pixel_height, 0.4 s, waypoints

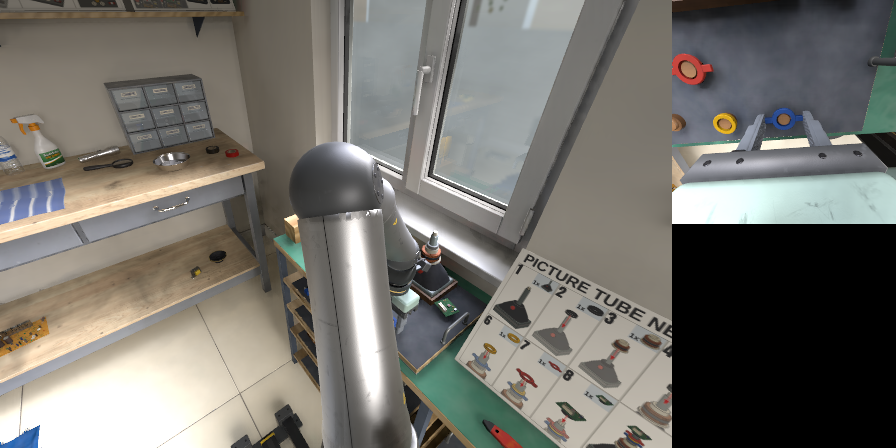R 137 644 498, 0 100 0, 61 0 -79, 53. Camera 681, 0 57 82, 100 0 0

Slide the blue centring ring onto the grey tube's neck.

R390315051500500500487
